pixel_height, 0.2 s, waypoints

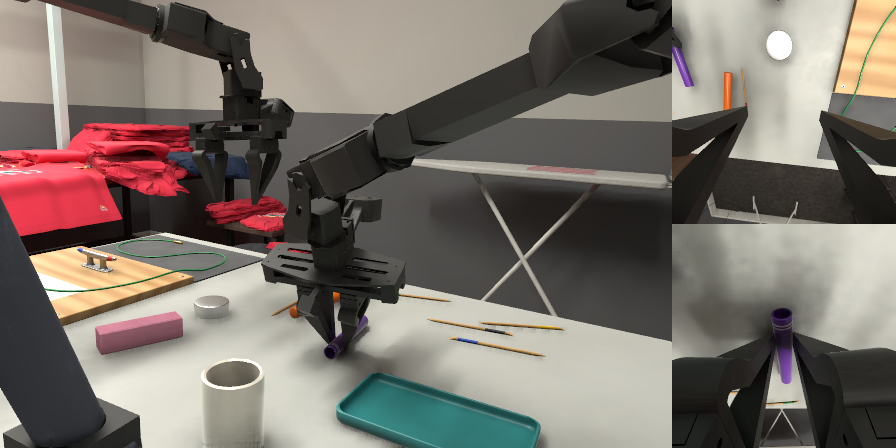R 13 242 535, 14 94 32, -92 0 39, 15. L -136 108 705, 4 100 -8, -85 7 52, 66. Camera 256, 1 20 98, 100 -3 0

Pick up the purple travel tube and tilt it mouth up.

R339336015500500500495 L237194148
